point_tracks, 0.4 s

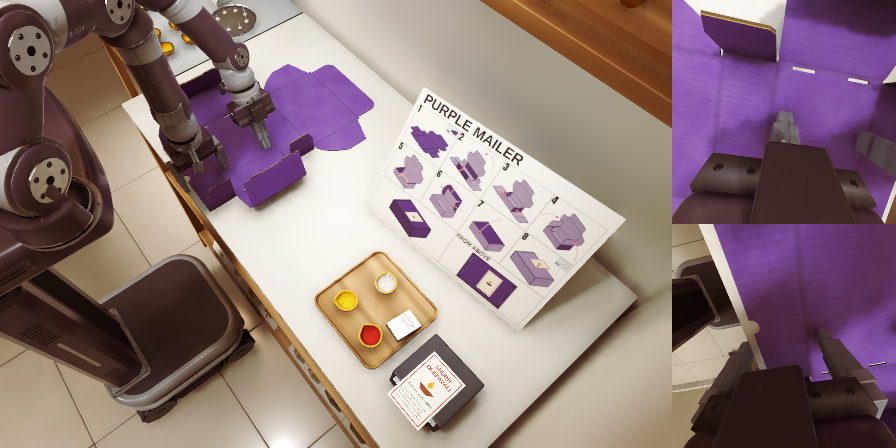R -311 -117 1099, 4 48 88, 79 -55 27, 94. L -176 -202 1149, 23 70 67, -79 54 -30, 0. Base. Camera 917, -1 -49 -87
0: (186.8, 140.8, 0.994)
1: (181.6, 186.0, 1.083)
2: (223.5, 160.8, 1.114)
10: (246.5, 97.8, 1.068)
11: (260.3, 142.9, 1.146)
12: (267.0, 138.9, 1.152)
base: (0.000, 0.000, 0.000)

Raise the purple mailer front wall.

0: (190.3, 141.8, 1.002)
1: (184.9, 186.5, 1.092)
2: (226.4, 161.3, 1.123)
10: (246.5, 100.6, 1.074)
11: (260.4, 145.2, 1.152)
12: (267.1, 141.2, 1.158)
